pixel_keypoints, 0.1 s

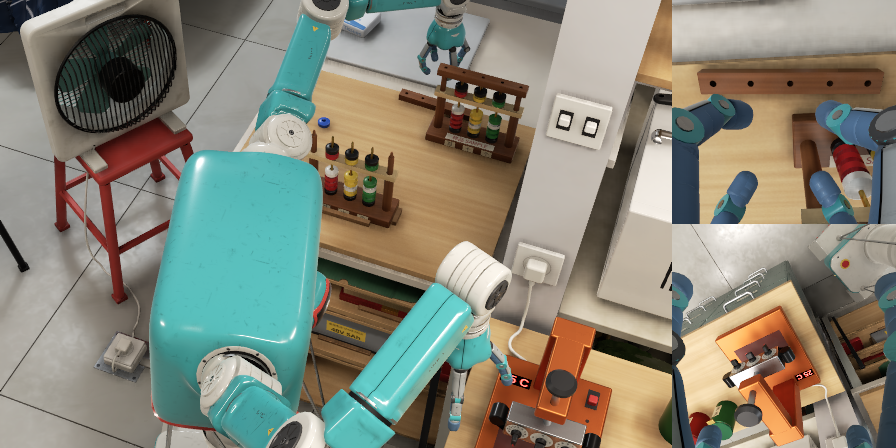R 157 204 1348, -2 65 76, 6 -76 65, 126, tips 0 -73 123, 72 0 123, 0 72 123, -72 0 123. L 235 -351 2226, -3 65 76, 93 -26 26, 54, tips 0 34 123, 33 0 123, 0 -34 123, -33 0 123. Base. Camera 2349, 3 -65 -76

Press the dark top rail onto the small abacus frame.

R626647500 L610199500620257500588269500t500500500i500500500m500500500r500500500 B500500500
